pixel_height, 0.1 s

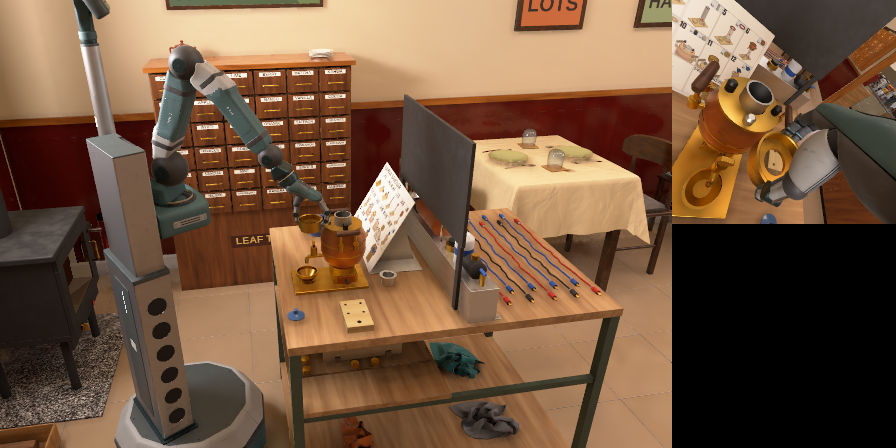R -86 717 1534, 0 100 0, 98 0 -20, 70, tips 15 4 125, 21 88 125, 4 89 125. Base. Camera 974, 0 43 90, 100 1 0

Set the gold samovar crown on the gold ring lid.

R319206291500492501485t501520499i500487500m500493499 B500500500
